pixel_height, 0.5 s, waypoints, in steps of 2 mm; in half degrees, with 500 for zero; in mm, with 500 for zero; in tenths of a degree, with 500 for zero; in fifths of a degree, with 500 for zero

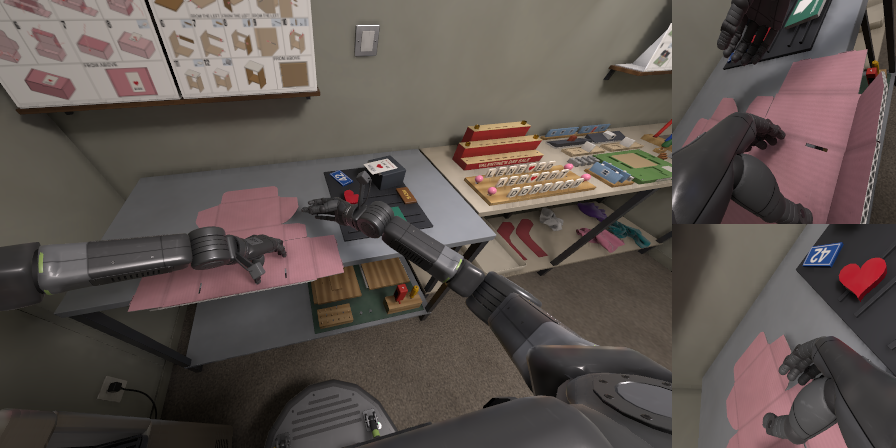R -76 459 498, -98 15 10, 16 47 87, 50, tips 15 14 124, 20 79 125, 4 79 125, -12 80 121, -28 82 110. L -183 555 351, 0 100 0, -51 0 -86, 90, tips 15 6 124, 21 -99 126, 4 -99 126, -12 -100 122, -28 -100 105. Base. Head -12 44. Camera 1379, 1 73 68, 100 -1 0

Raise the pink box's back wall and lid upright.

R307188449459514544500t500501500m500500500r500500500l500500500 L270267408500499500499t500501500i500500500m500499500r500500500l500500500 B500500500
